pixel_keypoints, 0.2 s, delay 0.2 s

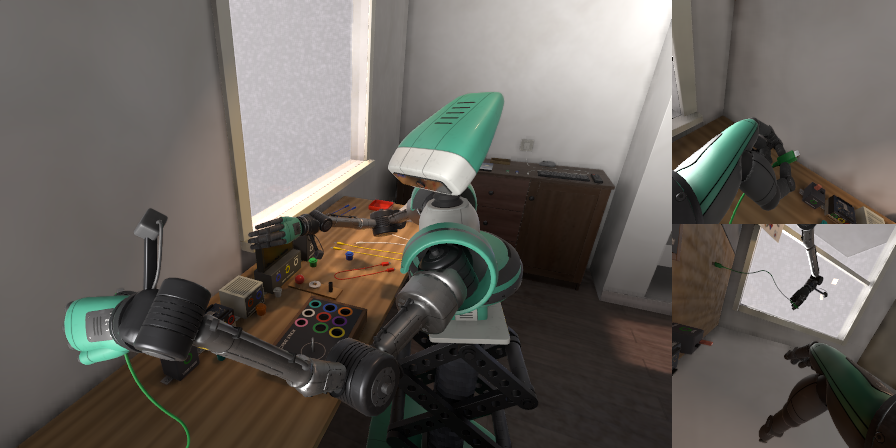R -224 51 1029, -97 20 -11, 12 6 -99, 96, tips 15 -12 123, 21 106 124, 4 106 125, -13 107 122, -28 104 102. L -305 120 521, -23 15 96, 96 -12 25, 3, tips 18 -34 106, 19 -58 108, 6 -45 62, -10 -43 56, -22 -42 51. Base. Camera 746, 0 -91 -41

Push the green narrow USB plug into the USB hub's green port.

R462513500t500500500i500500500m500500500r500500500l500500500 L276616677309625633298628637t500496498i501505497m500500501r500501500l500500500 B500500500
